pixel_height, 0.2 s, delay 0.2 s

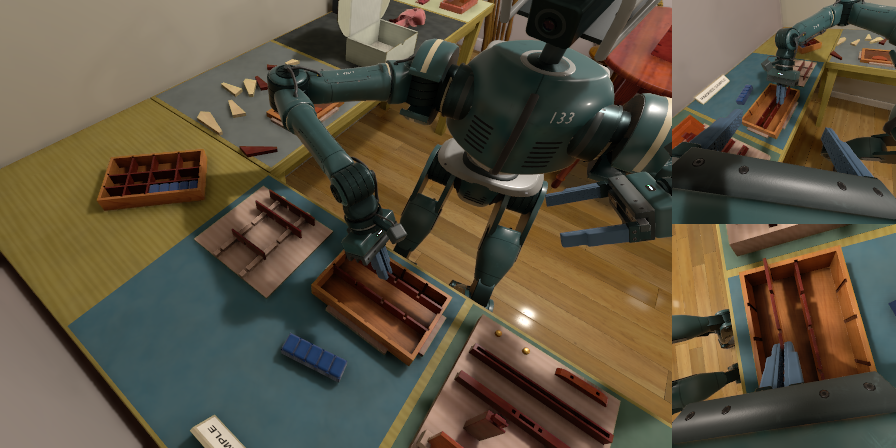R 117 601 350, 36 88 -30, -62 -1 -79, 4. L 362 398 332, -86 50 14, 32 29 90, 110. Base. Camera 655, 2 79 62, 100 -3 0

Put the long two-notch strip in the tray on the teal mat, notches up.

R382275035500500500496 B500500500
